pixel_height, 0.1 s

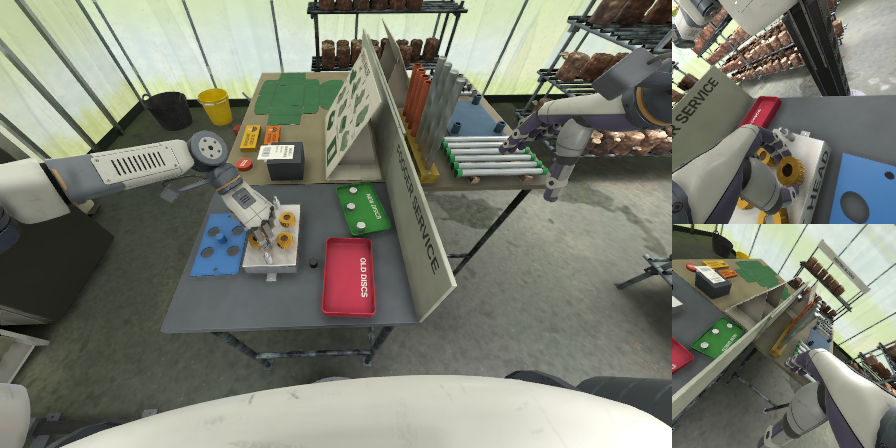R 307 247 306, 0 100 0, -10 0 99, 96, tips 15 -12 123, 21 106 124, 4 106 125, -13 107 122, -28 104 102. L -195 492 340, -1 100 0, -80 -1 61, 35, tips 14 -20 124, 24 -71 125, 6 -69 125, -10 -40 65, -22 -39 59. Base. Head -6 52. Camera 558, 0 79 61, 100 0 0

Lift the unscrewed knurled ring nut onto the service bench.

R527167311500500500500 L257237066500445500484t502481496i499509498m500509497r500500497l501500497 B500500500
